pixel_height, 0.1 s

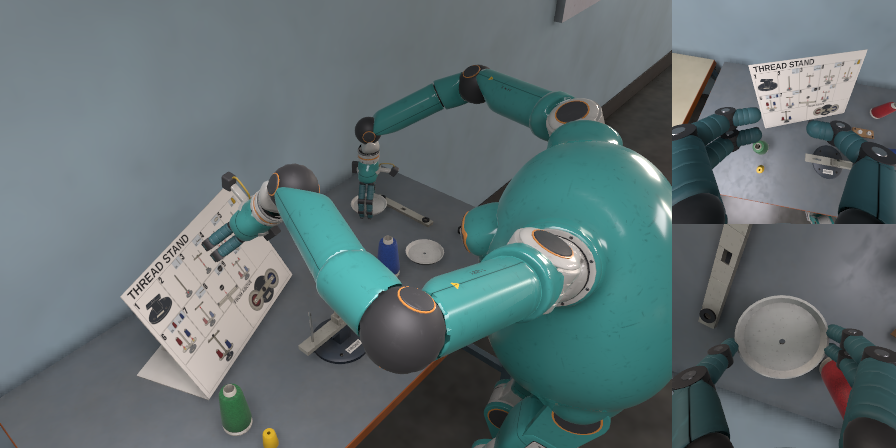R 43 1015 1415, -1 100 1, -21 1 -98, 96, tips 0 -60 146, 12 53 147, -12 53 147. L -220 652 821, -57 70 42, 59 0 81, 44, tips 0 31 129, 12 -30 131, -12 -30 130. Base. Camera 1088, -3 61 79, 100 5 0

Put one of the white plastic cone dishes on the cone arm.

R369193119499475499485t500511501i500492500m500490501 L228237435500500500501t500500500i500501500m500501500 B500500500
